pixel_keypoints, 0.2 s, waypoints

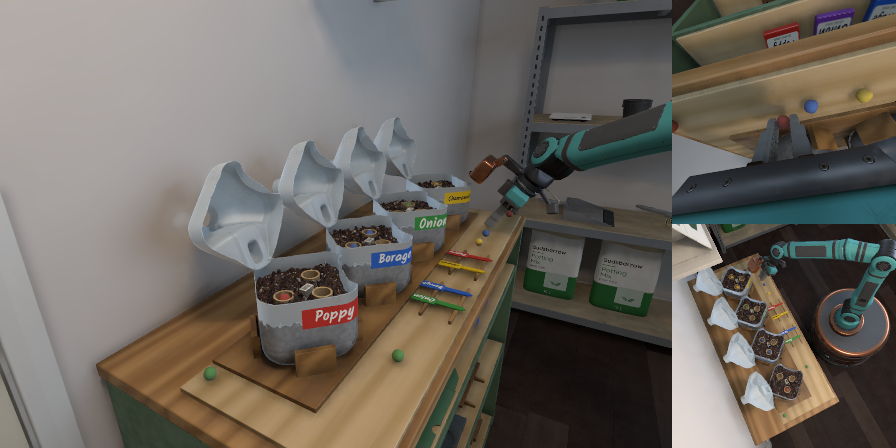R 423 -9 1100, -47 67 58, -53 31 -79, 17. Camera 436, -2 -93 -36

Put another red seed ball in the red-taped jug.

R684437447651485448649490452
